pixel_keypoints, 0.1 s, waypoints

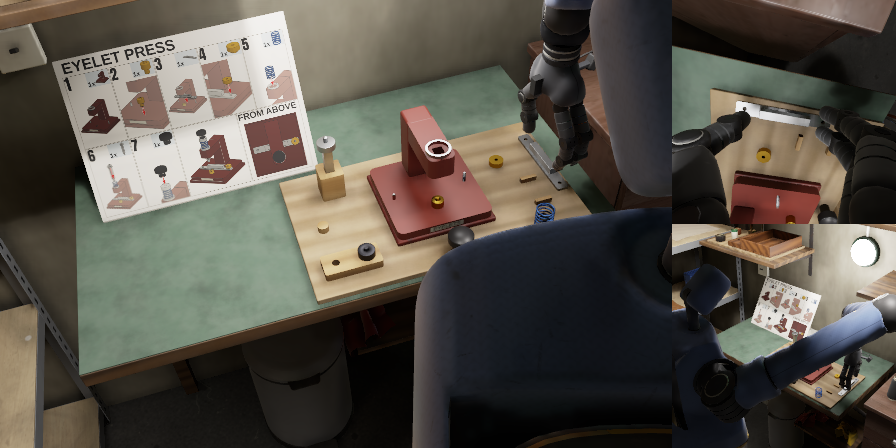R 386 -152 1309, 9 69 72, 40 64 -66, 90, tips 0 -56 177, 15 56 178, -15 56 178. Base. Camera 932, -9 -69 -72

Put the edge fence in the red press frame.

R716297505691352506727405503t500500500i500500500m500500500 B500500500
